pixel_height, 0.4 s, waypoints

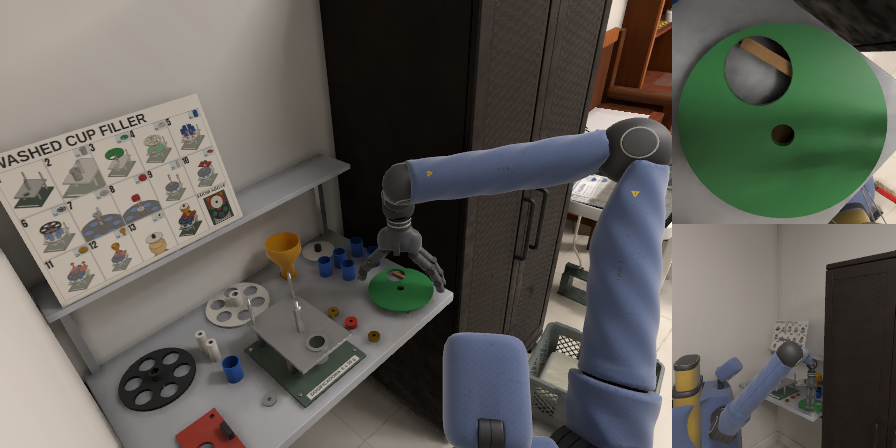R 98 796 934, 1 100 0, 96 -1 -28, 152, tips 0 -106 167, 15 105 169, -15 105 169. Base. Camera 838, -5 54 84, 100 10 0

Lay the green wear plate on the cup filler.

R399286020t500499501i500500500m500500500 B500500500
